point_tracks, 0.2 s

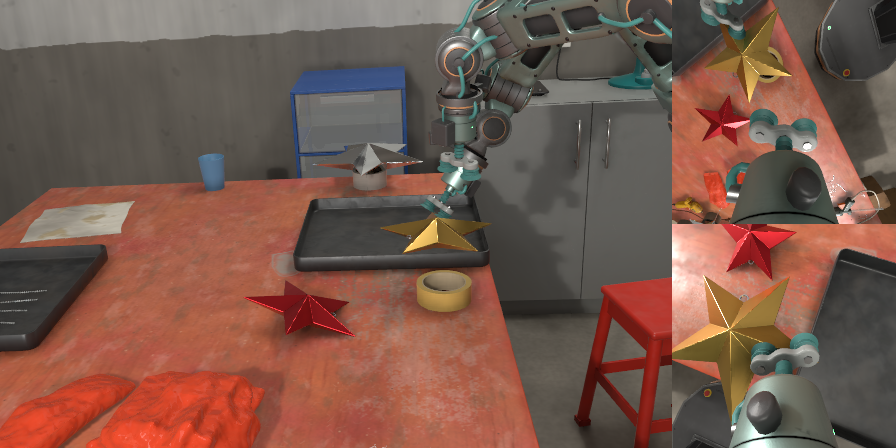R 187 -20 1404, -52 84 14, -47 -42 78, 0. L 197 -83 1182, 8 88 46, 65 31 -70, 40. Camera 639, -7 -93 -36
0: (468.2, 158.9, 1.387)
1: (436.5, 214.9, 1.396)
2: (430.4, 210.5, 1.412)
10: (458.2, 99.4, 1.126)
11: (472.7, 176.4, 1.161)
12: (444.0, 166.5, 1.203)

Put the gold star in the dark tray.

0: (463.8, 154.2, 1.405)
1: (432.2, 209.1, 1.422)
2: (426.6, 204.5, 1.437)
10: (458.1, 99.4, 1.126)
11: (472.6, 176.4, 1.161)
12: (444.0, 166.5, 1.203)
